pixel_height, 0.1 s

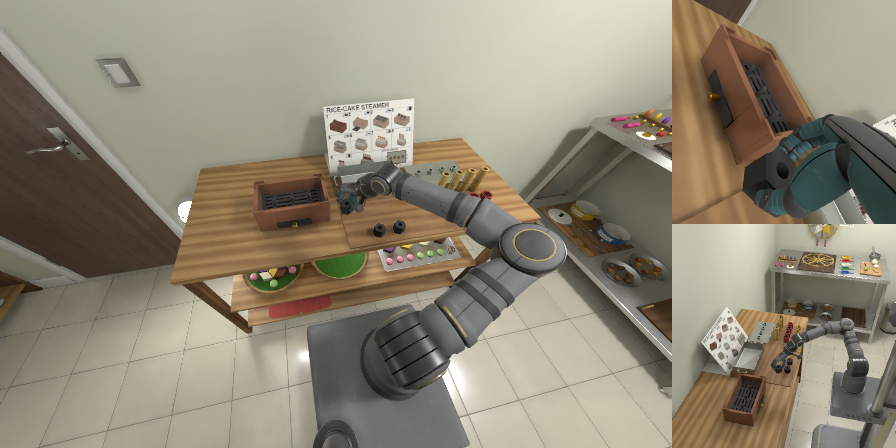R 36 552 518, -5 100 6, -66 -8 74, 34, tips 13 16 104, 21 62 105, 6 62 105. Base. Camera 712, 0 79 62, 100 0 0

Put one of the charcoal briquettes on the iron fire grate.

R326196169500500500485t501512498i499494499m500494498 B500500500
